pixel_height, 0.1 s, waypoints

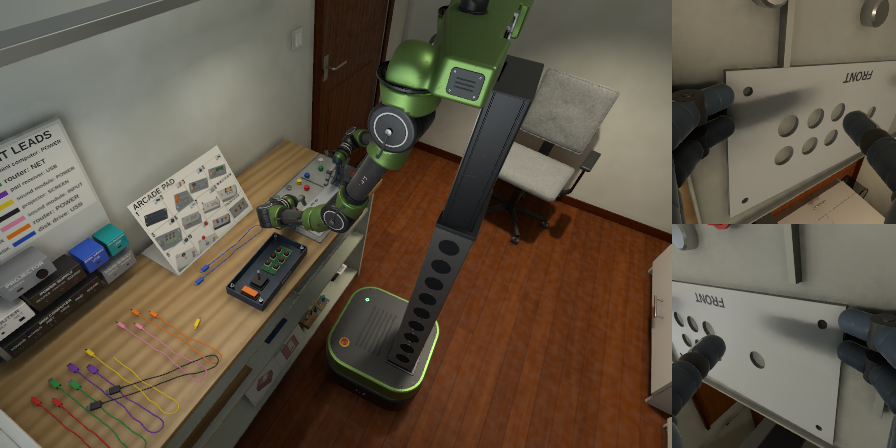R 54 1142 1364, -31 82 -48, 43 57 70, 75, tips 0 -49 146, 12 43 146, -12 43 145. L -78 1140 1153, 30 82 49, 43 -57 70, 73, tips 0 49 146, 12 -41 147, -12 -41 147. Base. Camera 1184, 5 72 70, 100 -7 0

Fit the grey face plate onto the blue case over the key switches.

R329183040496500501485t500500500i500492504m500493504 L299213040502500498485t500500500i500507498m500510502 B500500500
